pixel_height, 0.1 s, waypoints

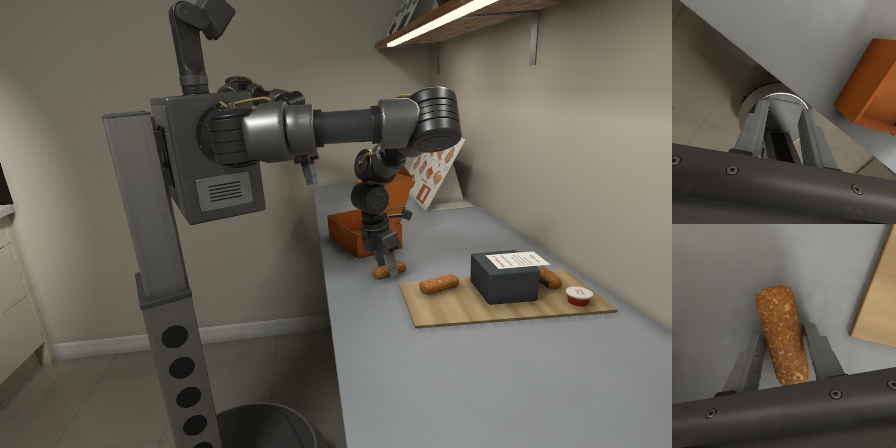R 101 473 1014, 19 98 9, 46 -1 -89, 42. L -115 329 1510, 15 97 -16, 53 -22 -82, 32. Base. Camera 490, -2 31 95, 100 8 0

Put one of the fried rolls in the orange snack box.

R387268018501501500500 L311180162501500499500 B500500500
